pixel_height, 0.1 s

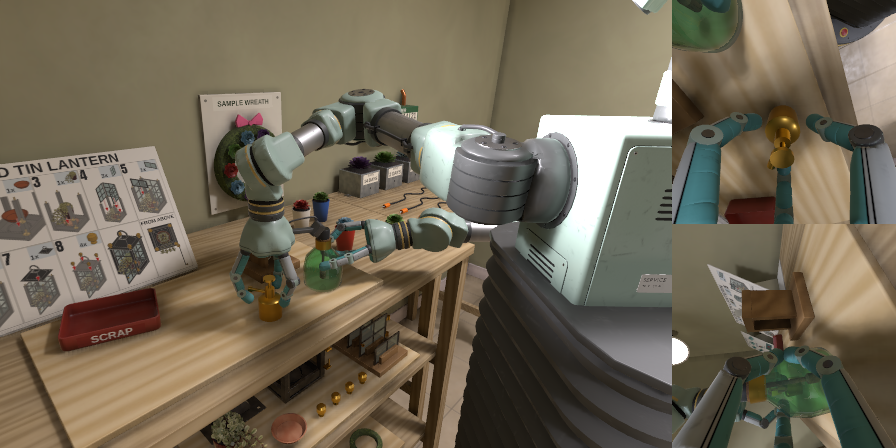R -12 374 792, -98 21 -2, 19 85 -50, 49, tips 0 -8 147, 9 3 147, -69 39 148. L -112 388 633, 0 100 0, 76 0 -64, 58, tips 0 37 146, 32 -18 146, -32 -18 147. Base. Camera 450, 1 37 93, 100 -2 0

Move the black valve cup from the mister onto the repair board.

R326248076500500500485t500501500i487506495m517491505 L269258129500496500500t500500500i500500500m500500500 B500500500
